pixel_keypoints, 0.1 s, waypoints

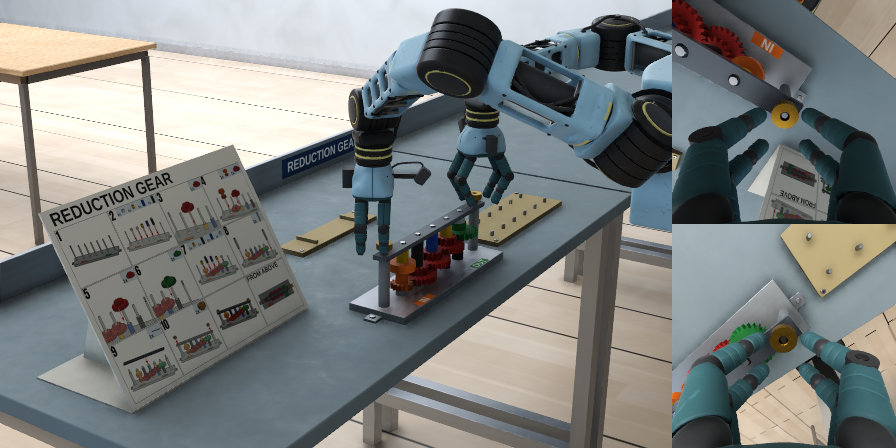R 263 -53 1950, 0 94 34, 95 -11 28, 32, tips 18 -24 131, 19 24 131, -19 24 131, -19 -24 131. L 60 27 1723, 1 94 34, -7 34 -94, 33, tips 19 24 131, 19 -25 131, -19 -24 131, -19 24 131. Base. Camera 733, 0 -94 -34

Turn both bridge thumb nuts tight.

R643361500629456500652453499t500503500i500497500m500498500r500502500 L536419500535531501536516499t500497500i500503500m500502500r500498500 B500500500
